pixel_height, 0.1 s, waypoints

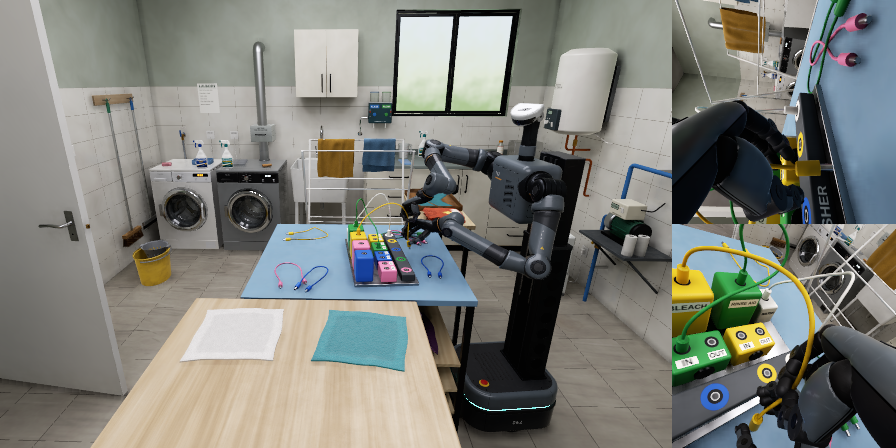R 320 578 1619, -7 99 -9, -60 3 80, 0, tips 14 43 107, 24 47 108, 6 45 63, -14 43 57. L 326 657 1619, -74 67 -3, 27 26 -93, 28, tips 16 -24 124, 26 -69 125, 6 -69 125, -15 -69 121. Base. Camera 736, 0 34 94, 100 0 0

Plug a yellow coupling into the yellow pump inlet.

R408221158501499499500t506514492i499487489m500500500r500500500 L408238077500500500490t500493500i500505500m500505500r501506500
